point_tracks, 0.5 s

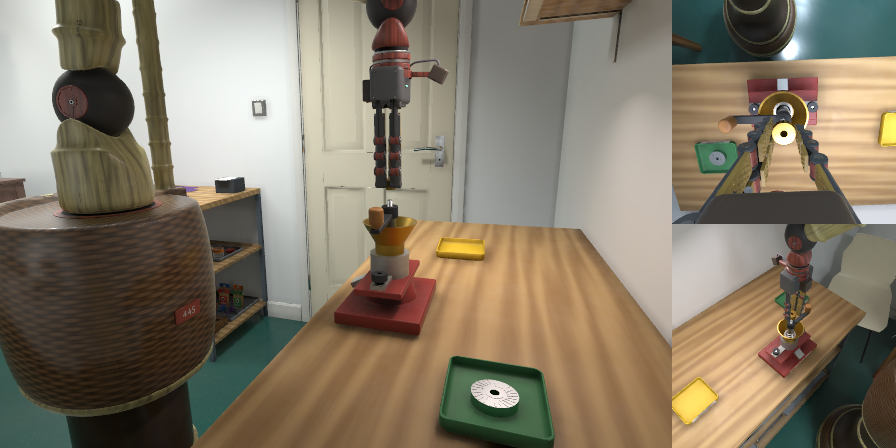R 99 -88 745, 3 97 24, 34 -23 91, 30. Base. Camera 346, -3 -97 -23
0: (390.1, 104.1, 0.717)
1: (386.8, 175.6, 0.722)
2: (393.1, 172.1, 0.768)
base: (0.000, 0.000, 0.000)

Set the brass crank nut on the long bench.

0: (431.3, 119.4, 0.740)
1: (419.7, 187.2, 0.763)
2: (439.2, 185.7, 0.774)
